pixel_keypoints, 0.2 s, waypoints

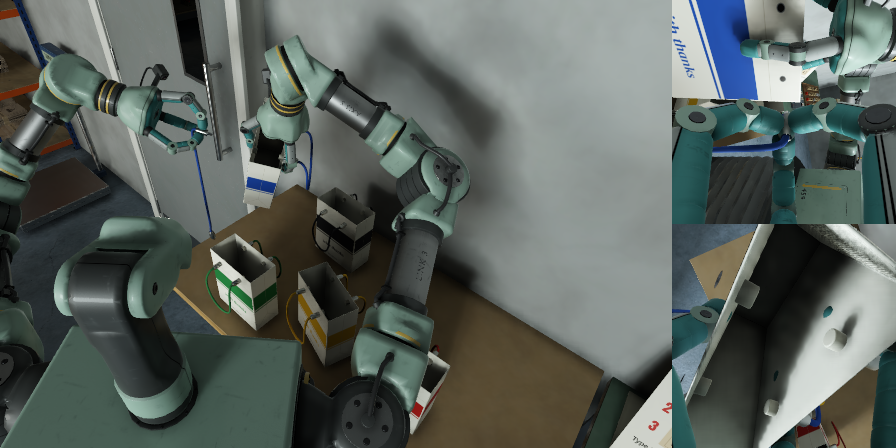R -119 -153 869, -23 36 90, 97 20 16, 74, tips 0 -52 146, 37 21 146, -36 20 146. L -244 -170 797, 92 32 24, 40 -72 -57, 6, tips 0 12 132, 8 -4 132, -10 -6 132. Base. Camera 1801, 6 -73 -68

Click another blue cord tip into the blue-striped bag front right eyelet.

R430320484406367488445382485t500510499i497494499m503494499 L304326500371352498368373502t500483485i477512477m523513478 B500500500
